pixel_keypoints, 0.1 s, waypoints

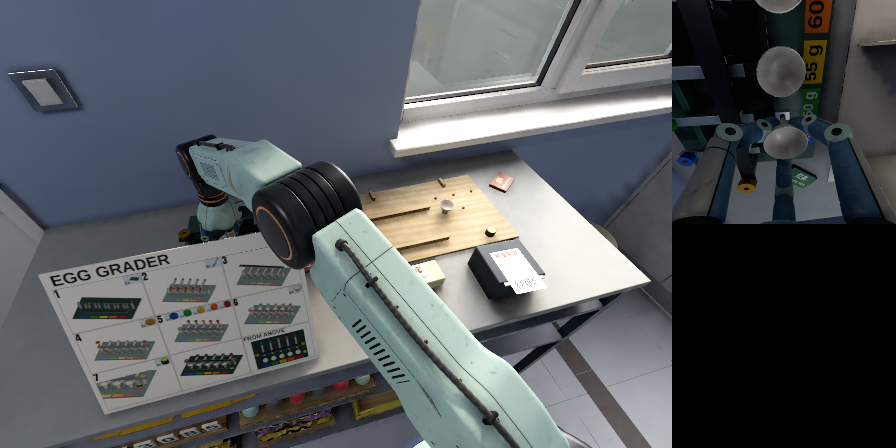R -265 53 795, -3 72 70, -36 64 -68, 13, tips 0 -14 146, 13 7 145, -12 7 145. Base. Head -15 48. Camera 704, 0 -67 -74

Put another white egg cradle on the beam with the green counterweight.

R383478506396527500391536511t500508496i492494495m507495496 B500501500 E499497
